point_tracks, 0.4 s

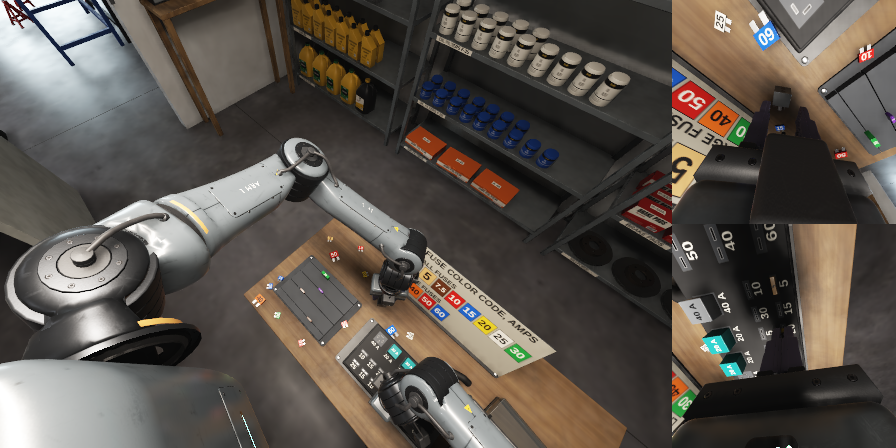R 123 428 699, 0 49 87, -72 61 -34, 4. L 142 216 824, 0 48 87, -99 -15 8, 39. Base. Camera 893, 0 -48 -88
0: (392.2, 394.2, 0.594)
1: (386.7, 387.7, 0.703)
2: (380.6, 395.3, 0.695)
10: (389.6, 283.3, 0.719)
11: (372.7, 293.5, 0.826)
12: (392.3, 296.7, 0.822)
base: (0.000, 0.000, 0.000)

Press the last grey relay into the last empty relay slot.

0: (391.3, 393.7, 0.602)
1: (385.6, 388.0, 0.710)
2: (380.5, 394.3, 0.704)
10: (389.3, 283.3, 0.752)
11: (373.1, 293.0, 0.859)
12: (391.9, 296.2, 0.855)
